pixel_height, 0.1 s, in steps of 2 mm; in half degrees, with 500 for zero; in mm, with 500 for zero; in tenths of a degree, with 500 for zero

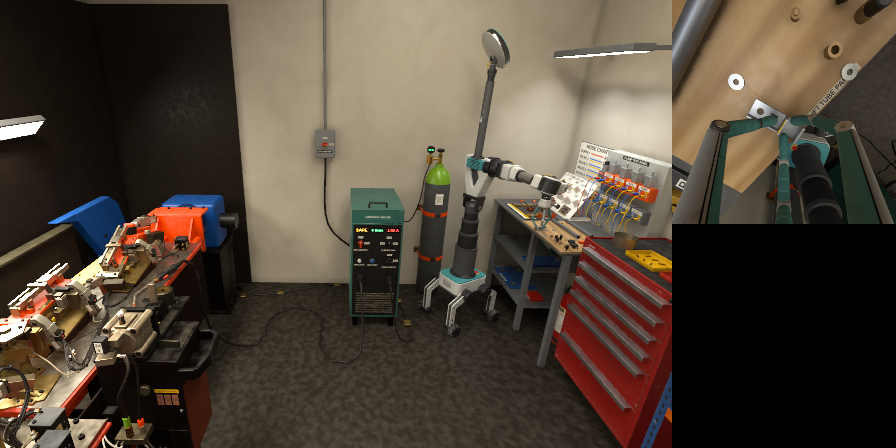R 1376 953 2388, 0 100 0, -99 0 -15, 24, tips 0 -18 200, 15 9 199, -16 9 200. Base. Camera 1830, 0 36 93, 100 0 0

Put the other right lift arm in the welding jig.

R539227438500500500493t500506500i497498501m505497500 B500500500
